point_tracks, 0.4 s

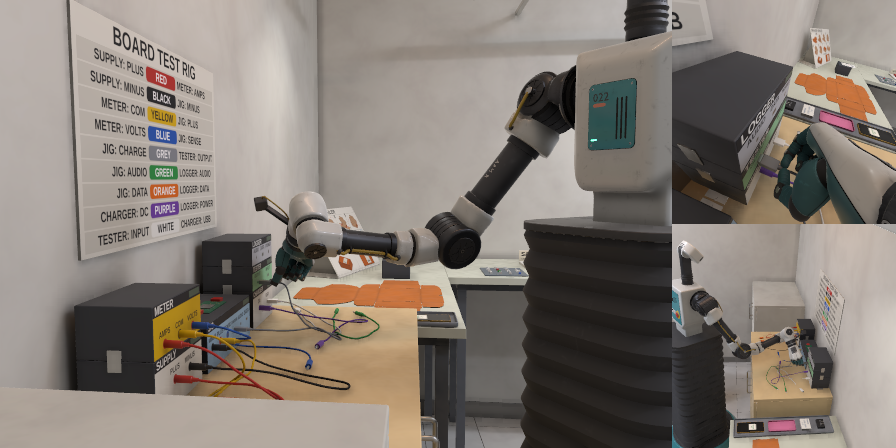R -137 139 1251, -42 90 14, 14 -9 99, 0, tips 17 37 106, 19 51 108, 6 45 65, -10 42 58, -22 41 53. Base. Camera 1198, -1 -100 -8
0: (295.8, 237.4, 1.235)
1: (272.3, 286.6, 1.241)
2: (274.4, 284.8, 1.261)
3: (0.017, 0.037, 0.106)
4: (0.019, 0.051, 0.108)
5: (0.006, 0.045, 0.065)
6: (-0.010, 0.042, 0.058)
7: (-0.022, 0.041, 0.053)
base: (0.000, 0.000, 0.000)

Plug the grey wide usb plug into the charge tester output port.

0: (292.7, 237.3, 1.234)
1: (269.0, 286.4, 1.241)
2: (271.2, 284.7, 1.260)
3: (0.019, 0.049, 0.099)
4: (0.022, 0.039, 0.100)
5: (0.006, 0.045, 0.064)
6: (-0.010, 0.042, 0.057)
7: (-0.021, 0.042, 0.051)
